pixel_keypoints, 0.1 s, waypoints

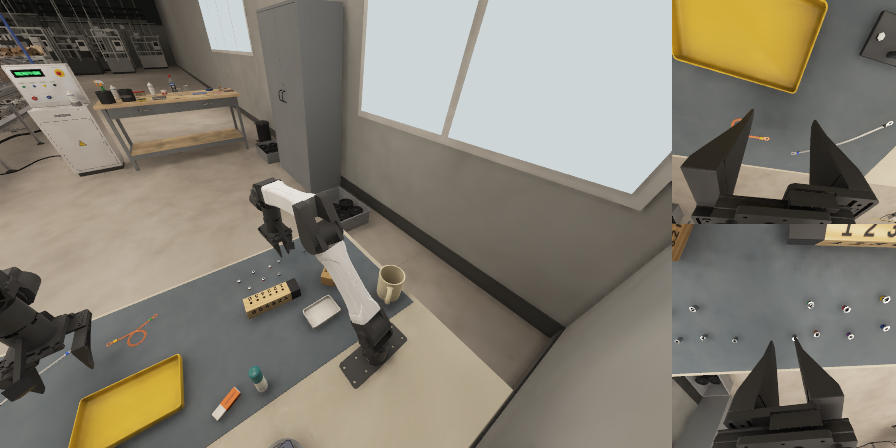R -186 104 820, -4 76 64, -74 41 -53, 26. L -572 322 482, 1 80 60, -81 35 -46, 75. Camera 658, 0 -78 -62

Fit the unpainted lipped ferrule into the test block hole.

R440511532449542530438551530
